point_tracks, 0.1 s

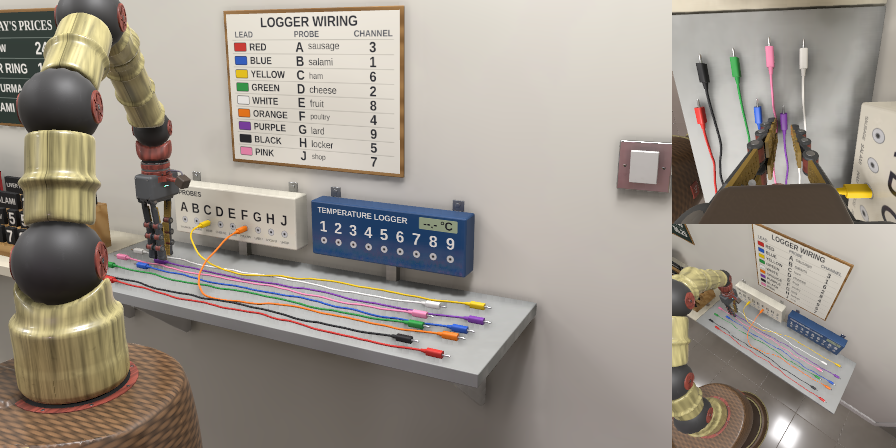R -398 57 1689, 2 96 27, 49 -24 84, 22. Base. Camera 549, -3 -96 -28
0: (157.3, 196.8, 1.657)
1: (155.4, 250.1, 1.671)
2: (168.0, 245.2, 1.706)
base: (0.000, 0.000, 0.000)

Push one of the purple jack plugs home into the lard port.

0: (157.9, 201.7, 1.660)
1: (156.0, 254.9, 1.675)
2: (168.5, 249.8, 1.710)
